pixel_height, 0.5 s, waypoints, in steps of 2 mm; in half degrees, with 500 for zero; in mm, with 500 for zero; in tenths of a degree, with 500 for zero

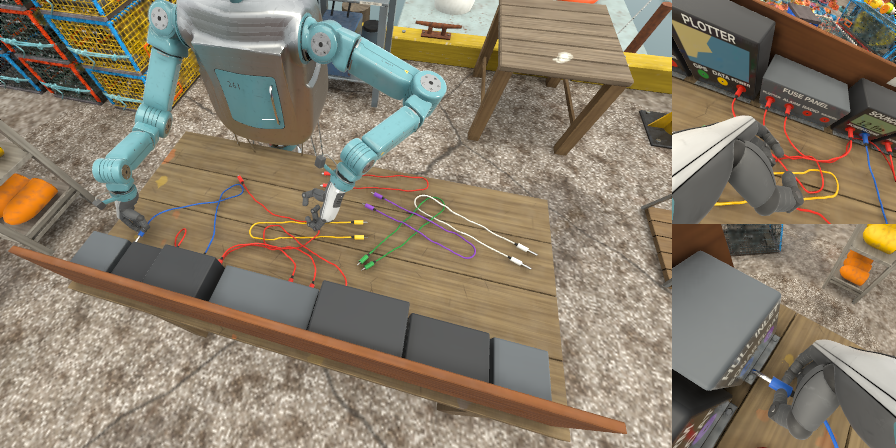R -625 815 465, 44 79 -43, -80 56 22, 2, tips 18 34 106, 18 57 108, 7 46 62. L -107 691 457, -79 56 23, -16 -56 81, 14, tips 17 -26 106, 17 -68 108, 7 -43 74. Base. Camera 1672, -2 86 51, 100 3 0

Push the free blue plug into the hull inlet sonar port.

R145233429501499500498t501510495i502490494m500500499 L303210491500500500501t500500500i500500500m500500500 B500500500
